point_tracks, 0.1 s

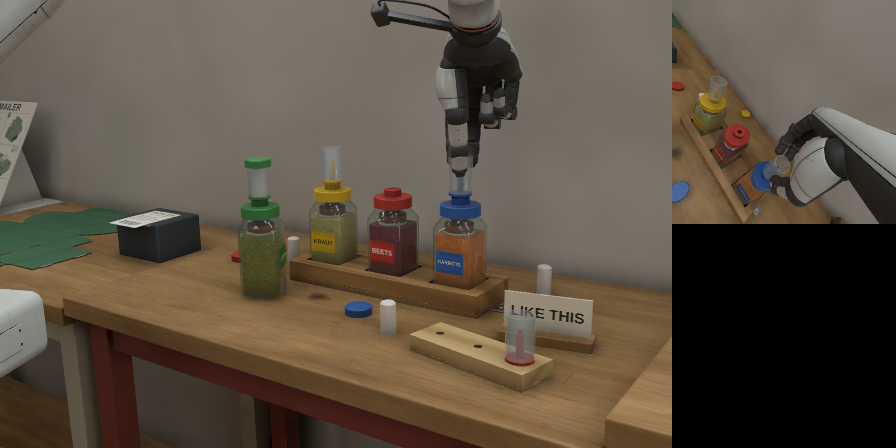R 177 -95 1100, 3 96 28, 23 -28 93, 37, tips 21 37 176, 34 95 178, 8 96 177, -14 58 86, -31 56 78. Base. Camera 393, -3 -97 -24
0: (461.0, 70.7, 1.066)
1: (458.3, 160.5, 1.074)
2: (461.5, 152.3, 1.127)
3: (0.021, 0.037, 0.176)
4: (0.034, 0.095, 0.178)
5: (0.008, 0.096, 0.177)
6: (-0.014, 0.058, 0.086)
7: (-0.031, 0.056, 0.078)
base: (0.000, 0.000, 0.000)

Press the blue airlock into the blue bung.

0: (461.0, 64.2, 1.064)
1: (458.4, 154.3, 1.072)
2: (461.6, 146.2, 1.125)
3: (0.021, 0.039, 0.177)
5: (0.008, 0.095, 0.177)
6: (-0.014, 0.058, 0.091)
7: (-0.030, 0.055, 0.082)
